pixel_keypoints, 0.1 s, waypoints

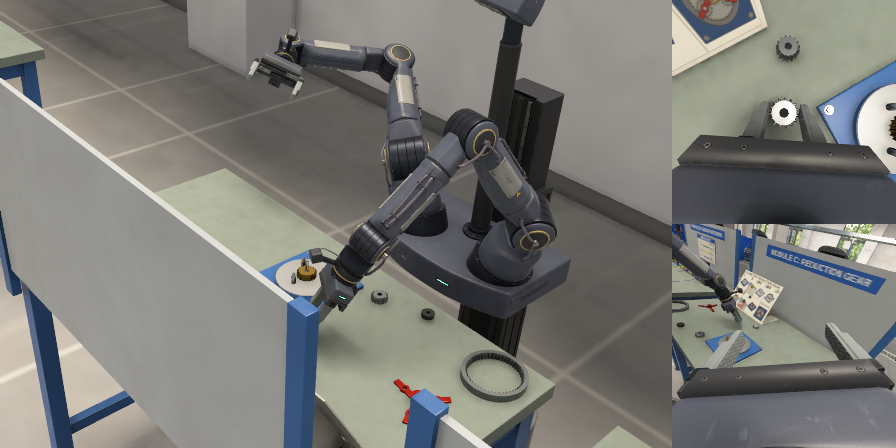R -166 -358 2151, -17 58 -80, -91 -40 -10, 110. L -53 203 1830, -56 74 38, -13 -53 83, 40. Base. Camera 1208, 5 -84 -53

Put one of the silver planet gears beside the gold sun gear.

R446263500458308500413277500 L509552521479602515480611533 B500499500
